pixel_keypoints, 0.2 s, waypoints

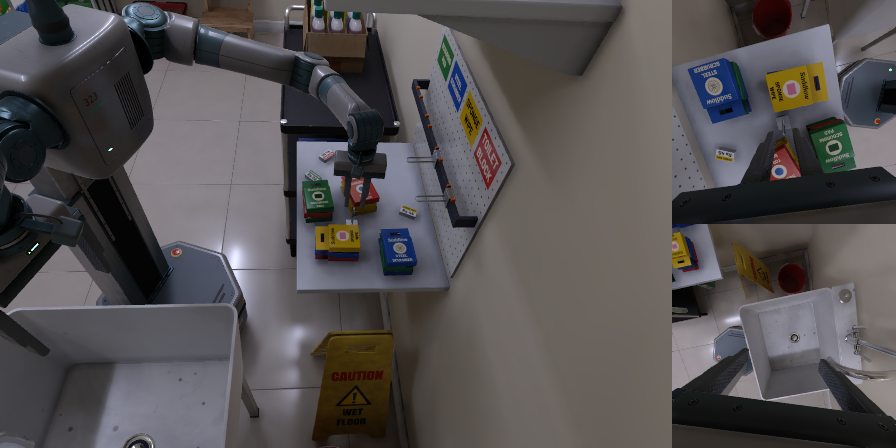R -385 116 604, -7 62 78, -28 74 -61, 128. L 52 -62 1151, -6 62 78, -100 -6 -2, 32. Base. Camera 974, 7 -62 -78

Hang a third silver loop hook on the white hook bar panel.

R195548500268557500200686500 L522420503508466502527467503 B500500500
